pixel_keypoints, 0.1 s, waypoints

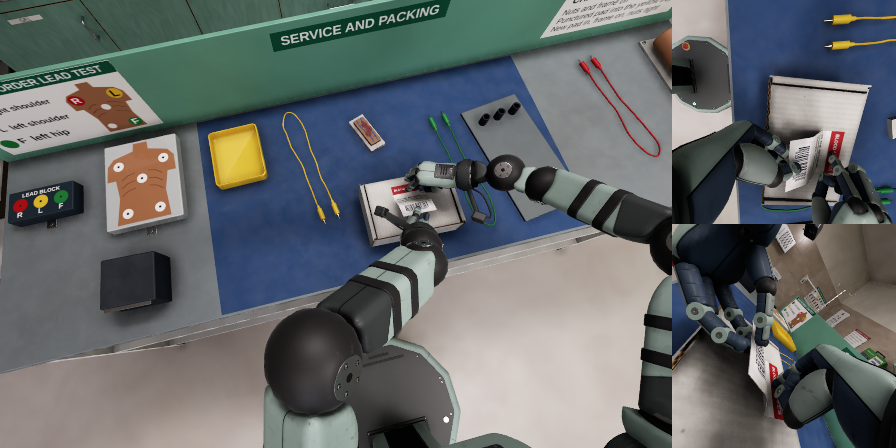R 177 -83 758, -35 20 92, -91 -31 -28, 0, tips 18 37 68, 14 44 106, 5 36 63, -8 34 56. L 178 -24 714, 35 -70 62, 11 -63 -77, 0, tips 14 -32 105, 18 -44 106, 1 -42 105, -10 -39 102. Base. Camera 779, -2 -30 -95

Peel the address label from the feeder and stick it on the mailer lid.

R609422503580451504570445502t500500501i499499500m500500500r500500500 L567543500581473490577491511t499509500i500486499m500488500r500485500 B500500500
